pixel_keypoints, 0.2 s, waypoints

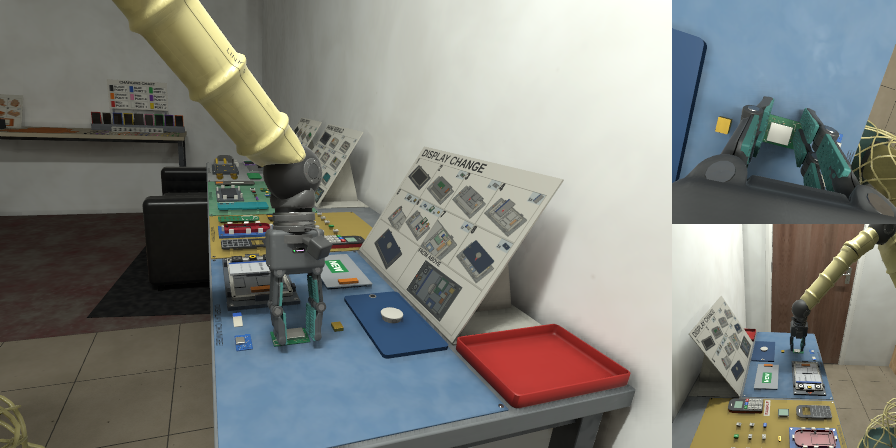R -59 154 612, 2 100 5, -95 3 -30, 38. Base. Camera 354, 5 -96 -29

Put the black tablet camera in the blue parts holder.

R458532501480646502439653499 B500500500
